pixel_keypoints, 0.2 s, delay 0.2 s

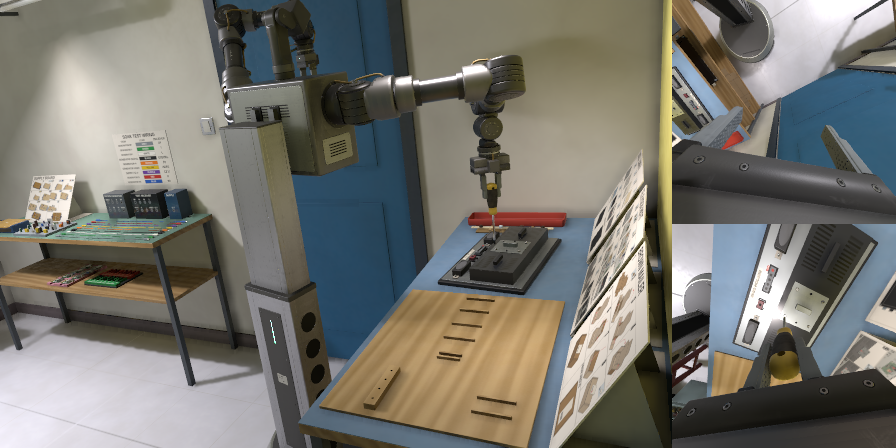R 487 -95 1717, 14 95 29, 99 -15 1, 31. L -98 -528 2104, 14 94 30, -36 -23 90, 110. Base. Camera 738, -15 -94 -30

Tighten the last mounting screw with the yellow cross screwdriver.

R650398500650456491655452507 L469246500 B500500500
